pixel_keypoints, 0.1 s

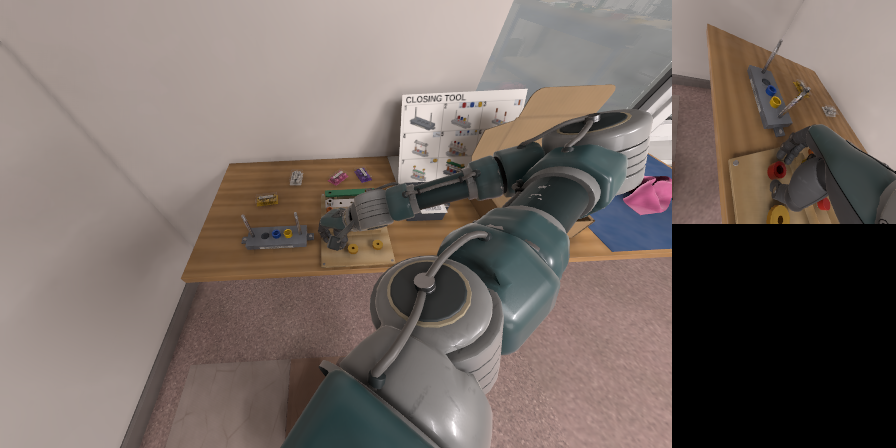R -5 51 650, 3 63 77, -74 -51 44, 30, tips 15 25 124, 24 70 125, 6 70 125, -10 41 66, -21 39 59. Base. Head -54 50. Camera 570, -2 -63 -77

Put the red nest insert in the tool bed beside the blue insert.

R496485503505534500490518505t499499501i500501501m500501501r499500500l500500501 B500500500
